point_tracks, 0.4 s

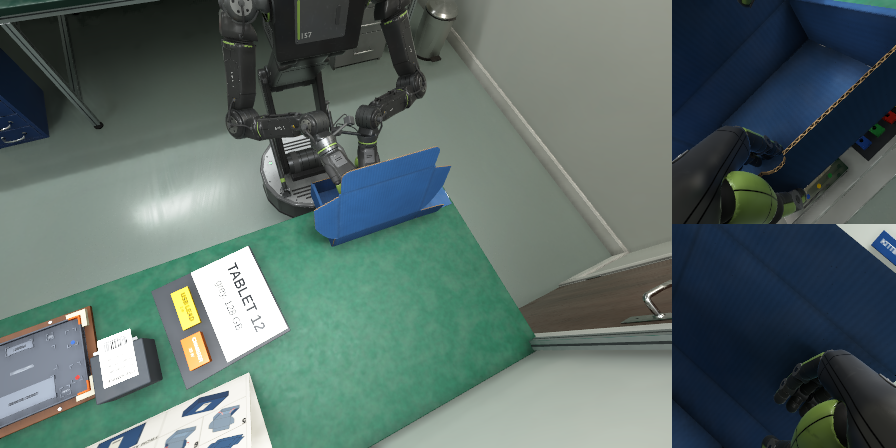R 47 -85 889, 18 72 67, 56 48 -68, 31, tips 15 24 125, 21 70 125, 4 70 125, -12 71 122, -28 72 109. L 81 -163 1078, -13 31 94, -21 -94 28, 50, tips 24 -43 125, 21 -105 125, 3 -110 125, -12 -107 122, -28 -104 103. Base. Camera 1740, 10 -38 -92
0: (344.4, 158.0, 0.809)
1: (346.0, 190.1, 0.906)
2: (356.4, 197.4, 0.871)
3: (0.015, 0.024, 0.125)
4: (0.021, 0.070, 0.125)
5: (0.004, 0.070, 0.125)
6: (-0.012, 0.071, 0.122)
7: (-0.028, 0.072, 0.109)
10: (365.5, 159.6, 0.965)
11: (355.6, 168.0, 1.088)
12: (360.2, 185.7, 1.068)
13: (0.024, -0.043, 0.125)
14: (0.021, -0.105, 0.125)
15: (0.003, -0.110, 0.125)
16: (-0.012, -0.107, 0.122)
17: (-0.028, -0.104, 0.103)
base: (0.000, 0.000, 0.000)

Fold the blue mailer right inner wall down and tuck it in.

0: (355.7, 173.8, 0.778)
1: (356.3, 205.8, 0.874)
2: (366.9, 214.2, 0.838)
3: (0.015, 0.024, 0.124)
4: (0.022, 0.070, 0.125)
10: (365.9, 164.2, 0.982)
11: (356.1, 170.8, 1.103)
12: (359.6, 185.0, 1.092)
13: (0.024, -0.046, 0.124)
14: (0.021, -0.106, 0.124)
15: (0.001, -0.102, 0.129)
16: (-0.013, -0.107, 0.122)
17: (-0.028, -0.105, 0.102)
